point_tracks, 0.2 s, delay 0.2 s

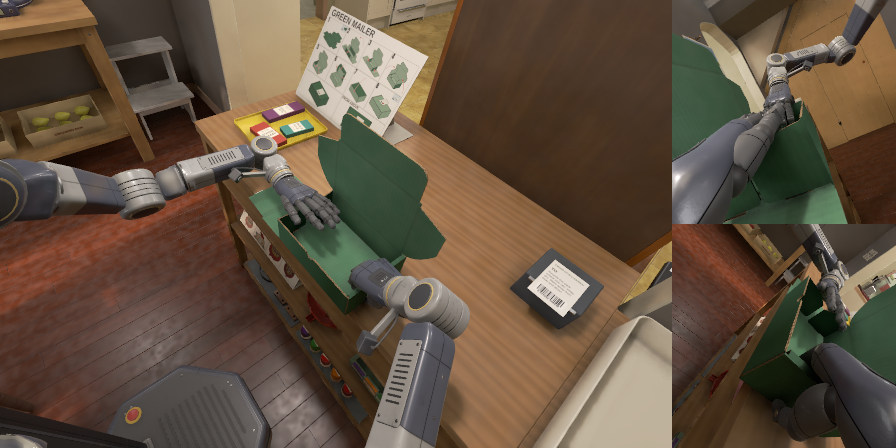R 62 151 667, 2 49 87, -61 -69 40, 11, tips 16 39 121, 20 62 124, 4 68 124, -12 72 121, -27 69 109. L -76 22 763, 24 95 21, -62 -2 78, 29, tips 56 -103 75, 26 -142 99, 4 -153 102, -17 -145 98, -40 -122 86. Base. Camera 1485, 7 -63 -77
0: (369.3, 275.1, 0.563)
1: (369.8, 301.2, 0.661)
2: (360.1, 289.6, 0.673)
3: (0.016, 0.039, 0.121)
4: (0.020, 0.062, 0.124)
5: (0.004, 0.068, 0.124)
6: (-0.012, 0.072, 0.121)
7: (-0.027, 0.069, 0.109)
10: (289.5, 183.1, 0.738)
11: (297.6, 231.6, 0.782)
12: (308.7, 232.4, 0.744)
13: (0.056, -0.103, 0.075)
14: (0.026, -0.142, 0.099)
15: (0.004, -0.153, 0.102)
16: (-0.017, -0.145, 0.098)
17: (-0.040, -0.122, 0.086)
base: (0.000, 0.000, 0.000)

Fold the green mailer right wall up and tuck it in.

0: (373.7, 279.9, 0.558)
1: (369.4, 300.9, 0.661)
2: (363.2, 293.2, 0.668)
3: (0.017, 0.051, 0.118)
4: (0.021, 0.053, 0.122)
5: (0.004, 0.063, 0.123)
6: (-0.012, 0.069, 0.121)
7: (-0.027, 0.064, 0.109)
10: (290.0, 183.7, 0.740)
11: (297.8, 232.2, 0.784)
12: (309.1, 233.0, 0.745)
13: (0.055, -0.103, 0.075)
14: (0.027, -0.144, 0.096)
15: (0.005, -0.153, 0.103)
16: (-0.018, -0.145, 0.097)
17: (-0.039, -0.123, 0.086)
